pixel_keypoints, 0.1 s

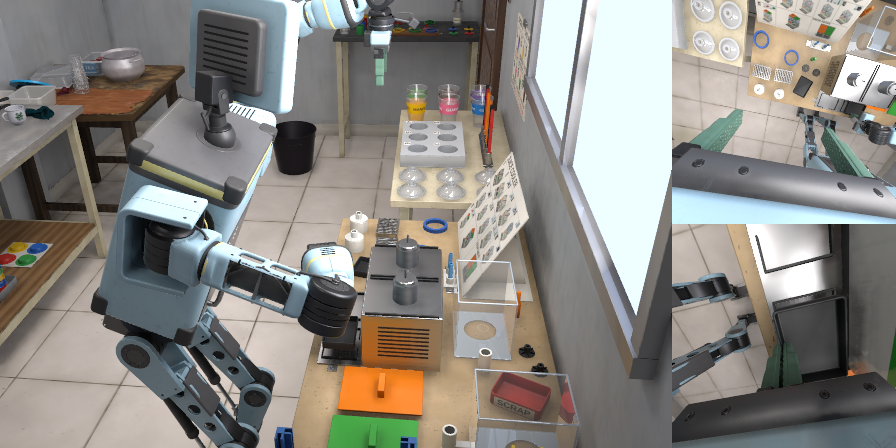R -27 260 1665, 2 87 49, 99 4 -12, 2. L 122 -406 1793, 3 87 50, -13 50 -86, 110. Base. Camera 1109, -3 -87 -50

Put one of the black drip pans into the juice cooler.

R487598503486656503492657503 L544208500
